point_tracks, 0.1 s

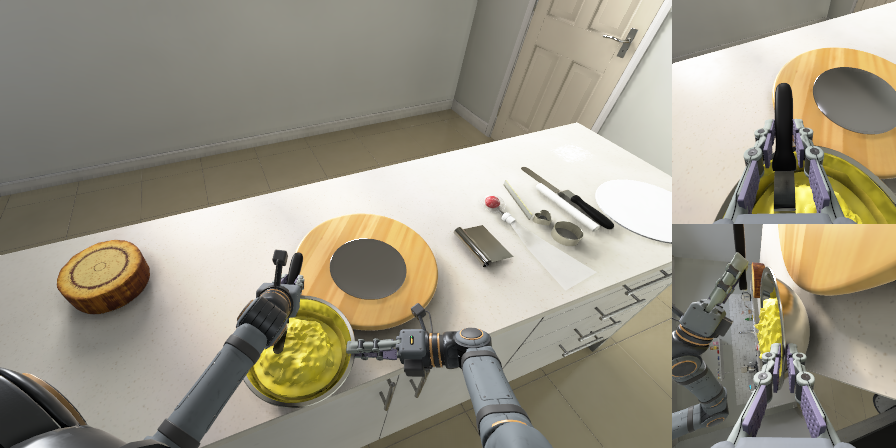R 43 262 731, -94 11 31, 30 70 64, 8. L -101 130 795, 8 -13 99, 99 8 -7, 23. Camera 1676, 0 -71 -70
0: (414.0, 348.9, 0.693)
1: (353.8, 345.6, 0.722)
2: (357.2, 351.8, 0.739)
10: (277.5, 298.7, 0.676)
11: (299.8, 281.2, 0.793)
12: (281.0, 279.6, 0.796)

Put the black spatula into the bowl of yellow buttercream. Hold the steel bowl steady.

0: (414.1, 349.2, 0.693)
1: (354.4, 346.7, 0.724)
2: (356.8, 351.2, 0.737)
10: (273.1, 304.3, 0.671)
11: (291.1, 286.8, 0.789)
12: (282.4, 286.0, 0.790)
